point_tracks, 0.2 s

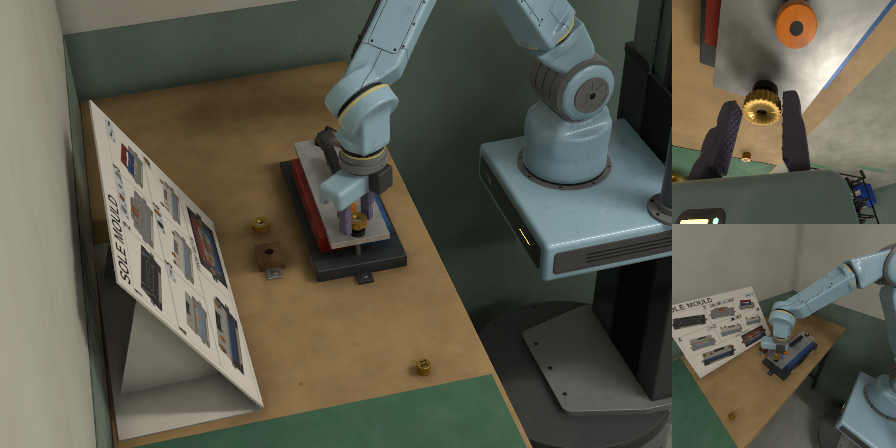R 42 -18 1670, 4 79 62, 65 -48 58, 38. Base. Camera 1106, -4 -79 -62
0: (361.7, 144.4, 1.596)
1: (350.8, 220.7, 1.653)
2: (375.7, 202.0, 1.687)
base: (0.000, 0.000, 0.000)

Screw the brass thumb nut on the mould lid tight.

0: (357.8, 143.9, 1.597)
1: (352.9, 222.2, 1.649)
2: (366.3, 199.9, 1.692)
